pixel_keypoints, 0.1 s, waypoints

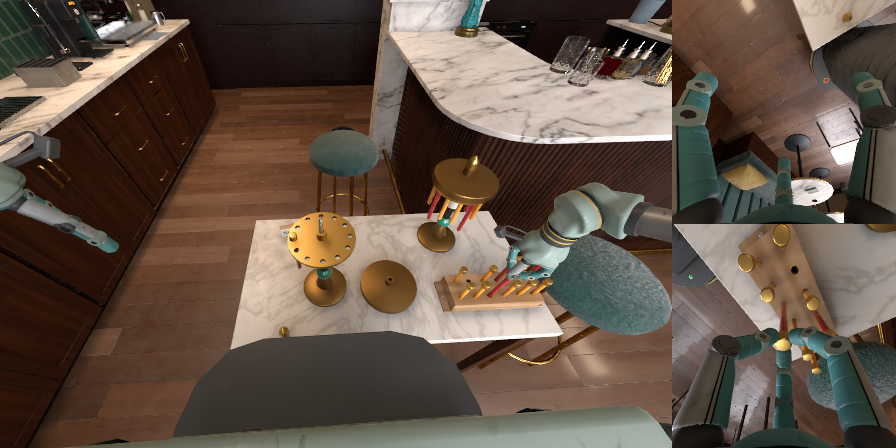R 460 123 641, 0 64 77, 85 -41 34, 13, tips 0 -15 146, 12 7 146, -13 8 146. L -417 34 363, 0 65 76, 100 -4 4, 142, tips 0 82 147, 71 -41 147, -71 -41 147. Base. Camera 759, 0 -64 -76

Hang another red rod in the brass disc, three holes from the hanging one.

R721510431684559444690553438t500512494i485491491m515491491 L129439498272529499157537499 B500500500
